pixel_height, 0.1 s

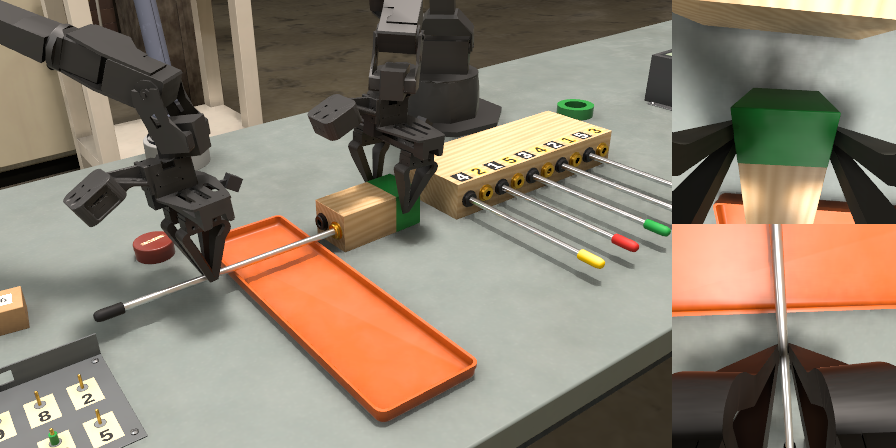R -158 391 640, 11 99 -6, 57 -11 -81, 7. L 50 390 804, -7 100 -3, 57 1 -82, 60. Camera 425, -2 47 88, 100 5 0

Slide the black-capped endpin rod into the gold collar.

R212268034500500500493 L388195036500500500490
